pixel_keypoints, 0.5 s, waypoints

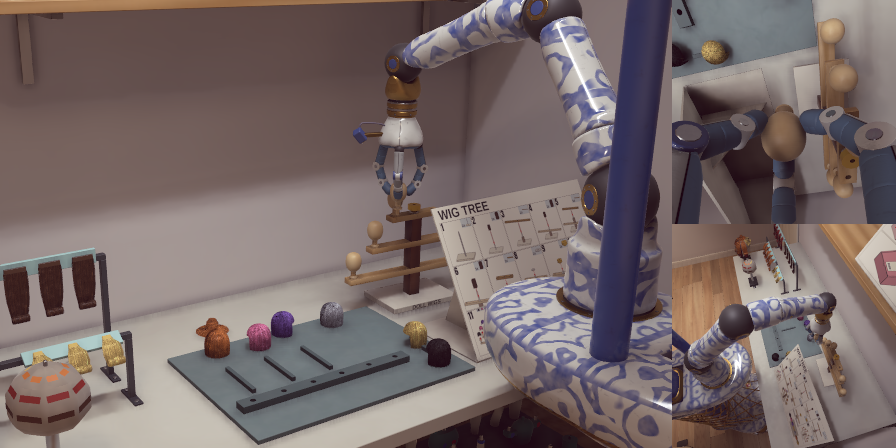R 126 -69 1760, -2 96 29, 13 -28 95, 28, tips 0 -22 146, 19 11 146, -18 10 146. Base. Camera 747, 1 -95 -30

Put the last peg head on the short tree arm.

R594347556591434560591428551t500507498i490495496m510495496 B500500500
